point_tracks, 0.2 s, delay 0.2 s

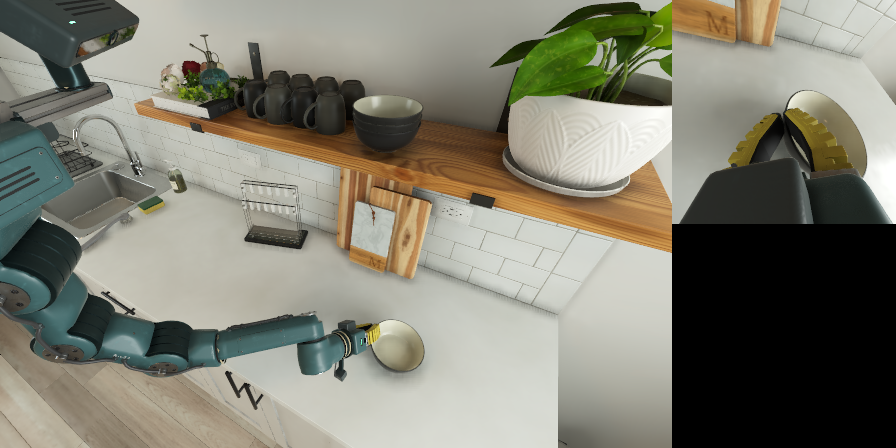R 105 294 858, 66 0 75, 75 -14 -65, 2. Base. Camera 843, -1 -78 -63
0: (345.5, 340.4, 0.768)
1: (369.4, 327.6, 0.865)
2: (375.9, 328.3, 0.851)
base: (0.000, 0.000, 0.000)

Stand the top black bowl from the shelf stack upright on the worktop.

0: (344.2, 343.5, 0.779)
1: (369.0, 330.4, 0.874)
2: (374.7, 330.8, 0.861)
